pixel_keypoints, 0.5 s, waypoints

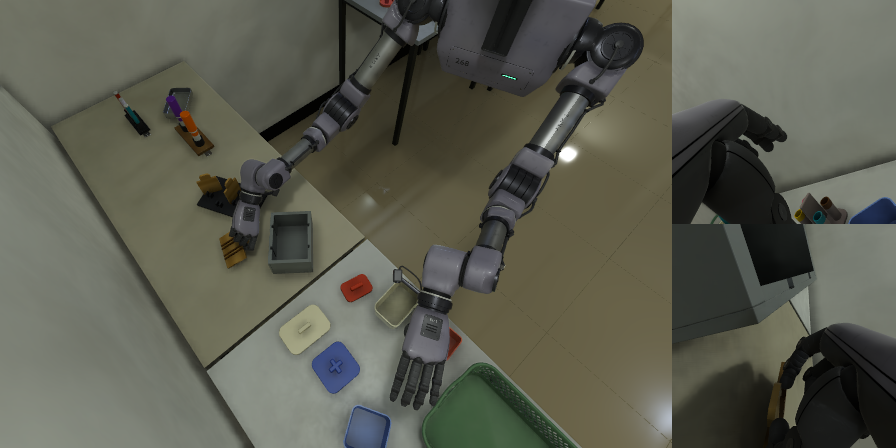R -294 53 1067, -52 58 62, 25 80 -55, 16, tips 15 24 108, 23 67 110, 5 44 67, -12 41 60, -27 39 54. L 133 289 669, -16 87 47, 31 -41 86, 96, tips 15 12 123, 26 -105 124, 5 -106 125, -16 -106 122, -40 -102 103. Base. Camera 996, -1 -48 -88

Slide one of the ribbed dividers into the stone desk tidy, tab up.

R415474448400506450401516454t500503499i500497499m500500500r500500500l500500500 L583653500
